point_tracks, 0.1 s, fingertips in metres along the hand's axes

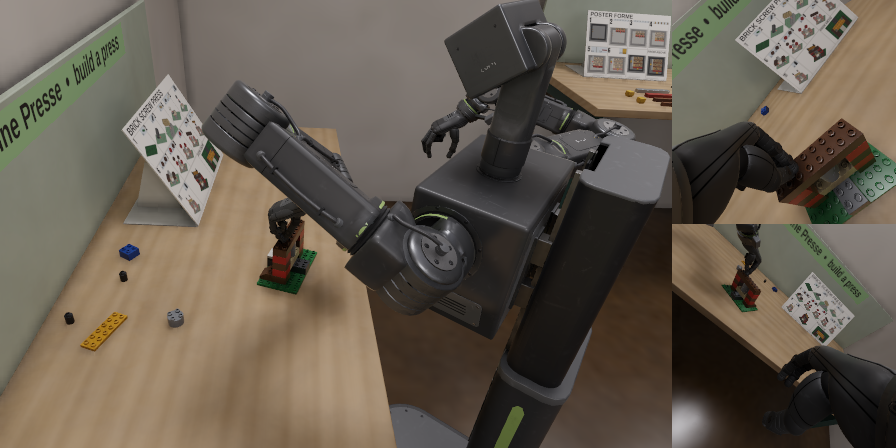R 276 -188 1274, -8 82 56, -100 -7 -4, 40, tips 13 13 105, 20 65 105, 5 65 105, -9 34 55, -18 33 50. L -112 26 1053, -7 83 55, 97 20 -16, 0, tips 13 -38 103, 20 -39 104, 5 -39 105, -8 -34 52, -18 -33 47. Base. Camera 737, 8 -83 -56
0: (447.5, 109.4, 1.207)
1: (449.3, 153.3, 1.275)
2: (427.1, 151.7, 1.273)
3 thumb: (0.013, 0.013, 0.105)
4 index: (0.020, 0.065, 0.105)
5 middle: (0.005, 0.065, 0.105)
6 ring: (-0.009, 0.034, 0.055)
7 little: (-0.018, 0.033, 0.050)
10: (285.0, 187.6, 0.987)
11: (288.4, 235.9, 1.051)
12: (279.8, 234.1, 1.055)
13 thumb: (0.013, -0.038, 0.103)
14 index: (0.020, -0.039, 0.104)
15 middle: (0.005, -0.039, 0.105)
16 ring: (-0.008, -0.034, 0.052)
17 little: (-0.018, -0.033, 0.047)
base: (0.000, 0.000, 0.000)

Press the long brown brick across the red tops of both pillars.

0: (447.9, 109.3, 1.206)
1: (449.5, 153.2, 1.275)
2: (427.4, 151.5, 1.272)
5 middle: (0.005, 0.066, 0.106)
7 little: (-0.017, 0.033, 0.049)
10: (285.3, 184.0, 0.982)
11: (288.7, 232.6, 1.047)
12: (280.1, 230.8, 1.051)
13 thumb: (0.014, -0.042, 0.102)
14 index: (0.019, -0.038, 0.104)
15 middle: (0.005, -0.038, 0.104)
16 ring: (-0.008, -0.035, 0.051)
17 little: (-0.017, -0.033, 0.047)
